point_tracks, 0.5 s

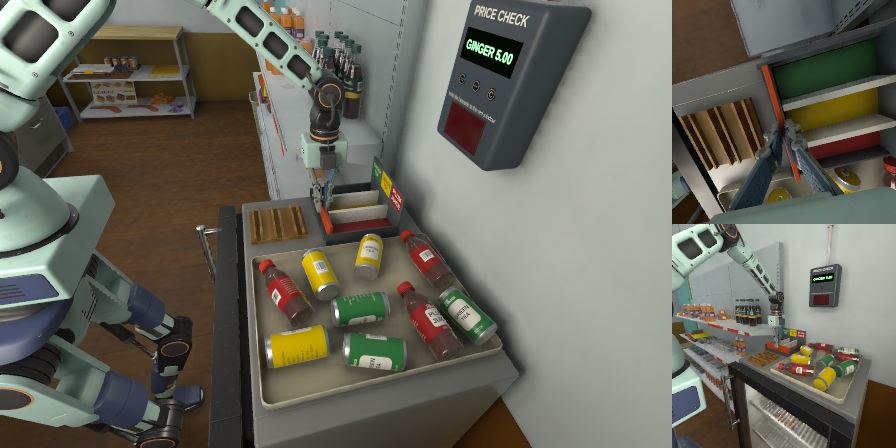R -35 -53 806, -5 76 64, 97 -12 22, 7. Base. Camera 536, 5 -77 -64
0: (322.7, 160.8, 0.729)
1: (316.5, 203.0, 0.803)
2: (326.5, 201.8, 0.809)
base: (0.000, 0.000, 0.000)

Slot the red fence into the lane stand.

0: (322.8, 165.4, 0.737)
1: (317.9, 206.7, 0.812)
2: (325.5, 205.8, 0.816)
